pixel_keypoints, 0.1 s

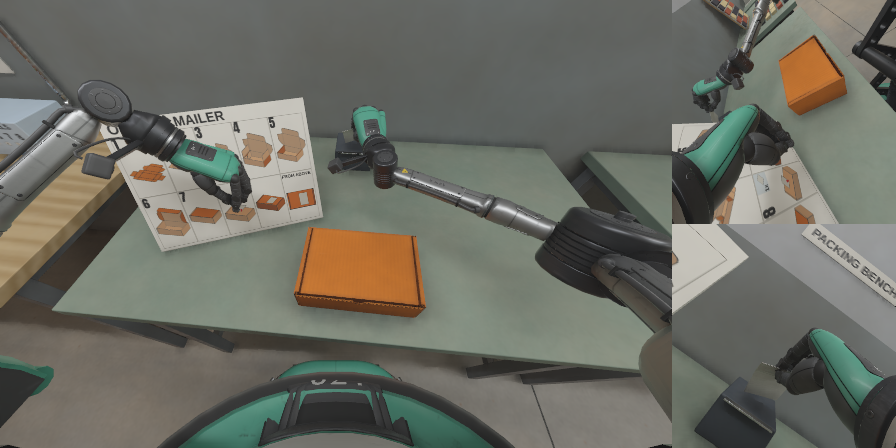R 54 -267 618, -11 -30 95, -11 -94 -31, 0, tips 14 39 124, 20 49 125, 4 52 125, -12 45 121, -27 49 109. L -208 -39 459, 0 61 79, -100 7 -6, 0, tips 13 -51 121, 22 -49 125, 2 -49 125, -13 -51 122, -27 -53 109. Base. Head 0 48. Camera 1338, 0 -61 -79

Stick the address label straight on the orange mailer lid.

R530338480t502512496i500496498m500497499r500500500l500500500 L372396500t506477487i498517492m502508495r500500500l500499500 B500500500
